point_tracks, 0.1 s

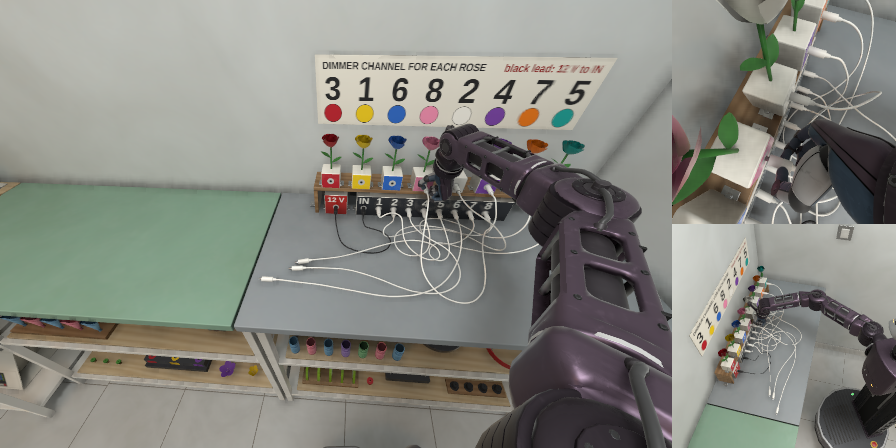R 243 -92 724, -53 20 83, 76 54 36, 2, tips 13 29 90, 16 49 92, 6 38 52, -9 36 47, -18 35 43. Base. Camera 545, 0 -73 -68
0: (462.2, 175.0, 0.625)
1: (419.6, 187.8, 0.720)
2: (424.6, 192.4, 0.728)
3: (0.013, 0.029, 0.090)
4: (0.016, 0.049, 0.092)
5: (0.006, 0.038, 0.052)
6: (-0.009, 0.036, 0.047)
7: (-0.018, 0.035, 0.043)
base: (0.000, 0.000, 0.000)

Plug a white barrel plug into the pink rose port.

0: (462.0, 174.7, 0.626)
1: (418.9, 187.1, 0.720)
2: (425.0, 192.6, 0.729)
3: (0.013, 0.025, 0.090)
4: (0.016, 0.053, 0.092)
6: (-0.009, 0.035, 0.047)
